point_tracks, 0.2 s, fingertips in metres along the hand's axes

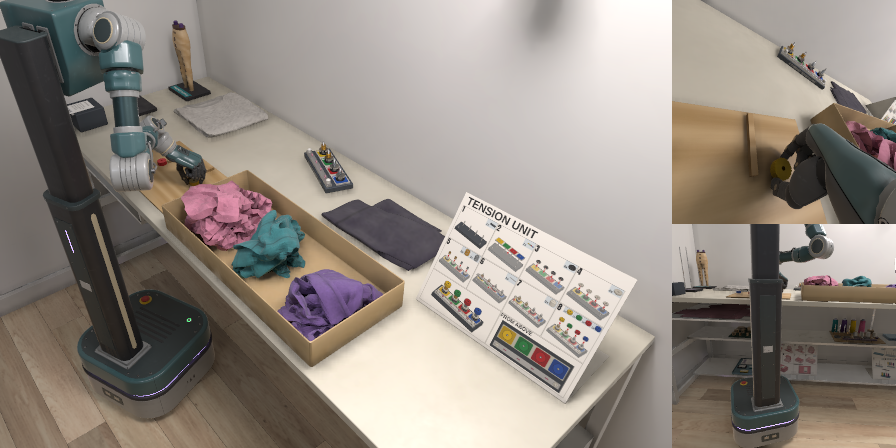R -467 -142 1858, 0 80 60, 100 -5 6, 14, tips 15 27 124, 15 68 125, 6 43 69, -9 40 61, -21 39 55. Base. Camera 1827, 0 -80 -60
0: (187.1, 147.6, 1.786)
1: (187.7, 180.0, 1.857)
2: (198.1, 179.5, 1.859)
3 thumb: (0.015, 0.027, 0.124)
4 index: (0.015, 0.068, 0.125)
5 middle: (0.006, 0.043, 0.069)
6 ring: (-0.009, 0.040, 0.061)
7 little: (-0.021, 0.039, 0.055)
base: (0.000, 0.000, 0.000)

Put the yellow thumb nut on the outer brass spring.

0: (186.8, 146.4, 1.784)
1: (189.3, 178.8, 1.855)
2: (195.5, 178.6, 1.856)
3 thumb: (0.016, 0.044, 0.119)
4 index: (0.017, 0.052, 0.120)
5 middle: (0.006, 0.043, 0.066)
6 ring: (-0.009, 0.040, 0.059)
7 little: (-0.020, 0.040, 0.054)
